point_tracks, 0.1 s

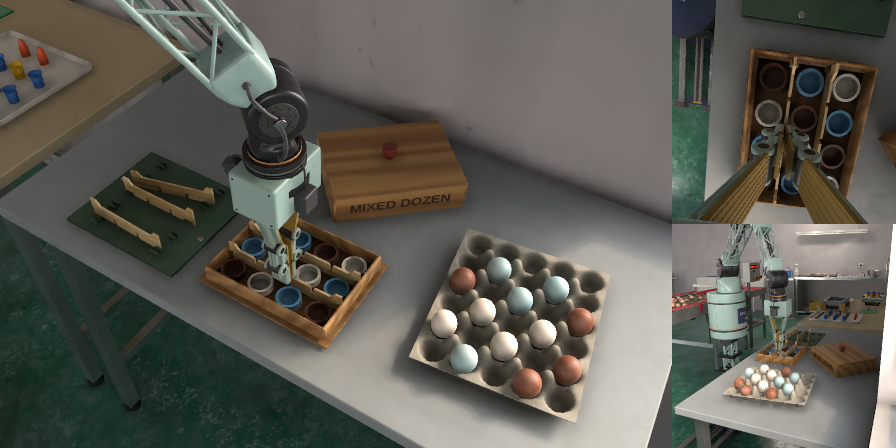R -88 74 1087, -1 69 72, 53 -61 59, 3. Base. Camera 876, 1 -69 -72
0: (278.7, 217.0, 1.001)
1: (278.6, 271.4, 1.081)
2: (286.4, 262.5, 1.094)
base: (0.000, 0.000, 0.000)

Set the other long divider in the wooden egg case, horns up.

0: (278.7, 217.4, 1.001)
1: (276.9, 273.7, 1.078)
2: (288.2, 260.9, 1.098)
